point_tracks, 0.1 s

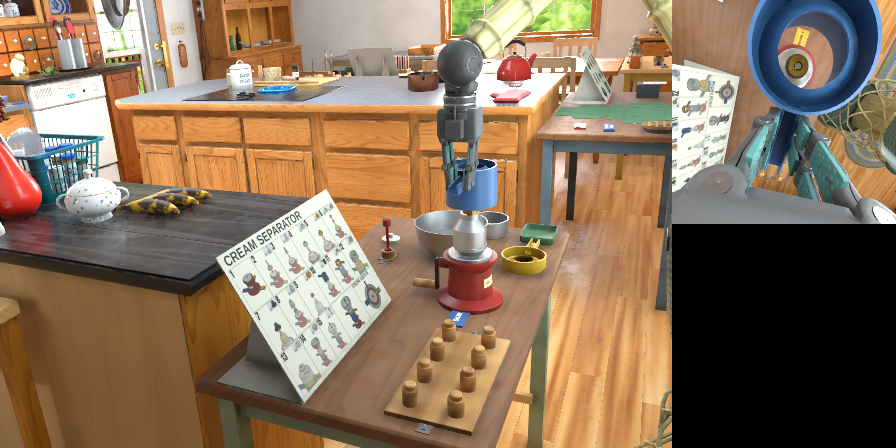R 252 -89 1254, 7 94 33, 90 8 -43, 22. Base. Camera 668, -7 -94 -34
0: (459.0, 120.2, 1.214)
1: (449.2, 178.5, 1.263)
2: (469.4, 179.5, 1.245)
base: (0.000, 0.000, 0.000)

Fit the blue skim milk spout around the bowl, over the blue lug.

0: (458.9, 145.7, 1.232)
1: (454.1, 202.5, 1.277)
2: (463.6, 203.2, 1.268)
